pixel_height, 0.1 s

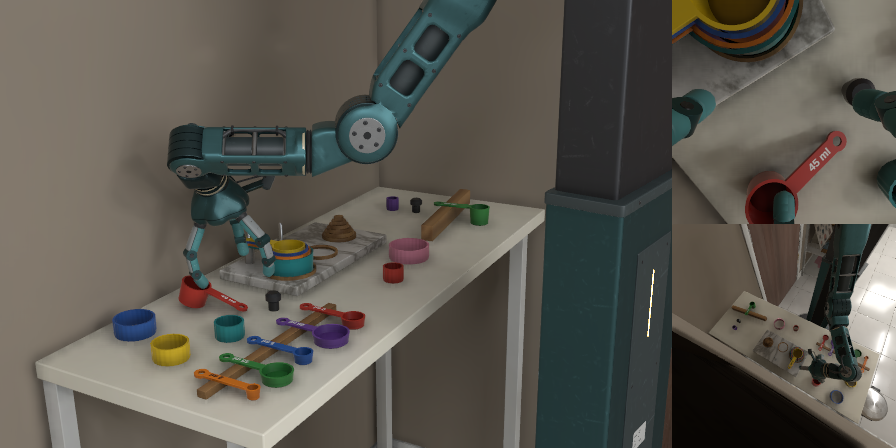R -180 527 1396, 19 98 10, -5 11 -99, 110, tips 0 -63 153, 55 32 152, -55 32 153. Base. Camera 590, -1 31 95, 100 3 0

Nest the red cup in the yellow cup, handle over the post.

R235257075500500500501t500500500i501500500m500500500
